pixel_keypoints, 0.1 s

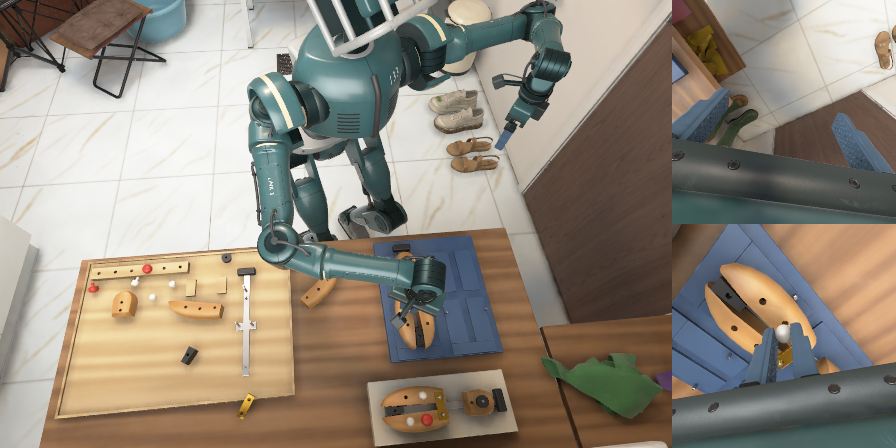R 173 197 921, -2 46 89, -91 -37 18, 15. L 456 -245 1012, -2 46 89, 59 -71 38, 110. Base. Camera 1756, 2 -46 -89

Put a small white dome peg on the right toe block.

R581599502575624503567619500 L693308500 B500500500
